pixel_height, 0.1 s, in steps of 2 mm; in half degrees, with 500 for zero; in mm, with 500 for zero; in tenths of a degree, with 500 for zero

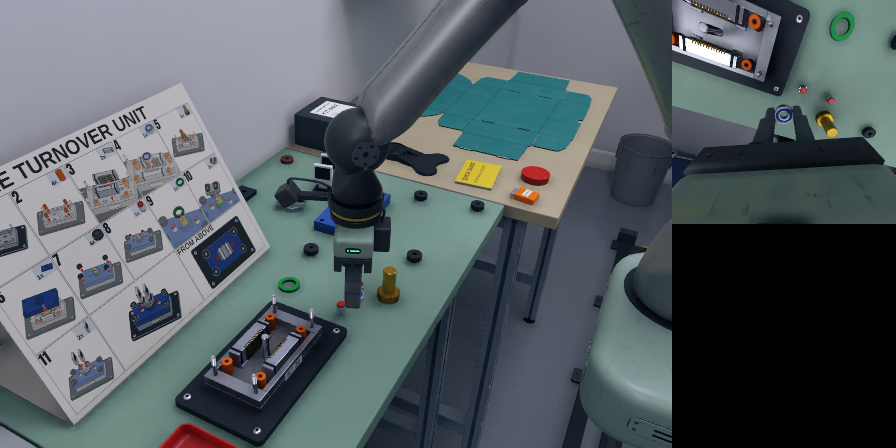R 30 533 655, 0 100 0, 7 0 100, 25. Base. Camera 1467, 1 54 84, 100 -1 0

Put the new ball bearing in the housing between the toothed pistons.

R320292476500518500490 B500500500
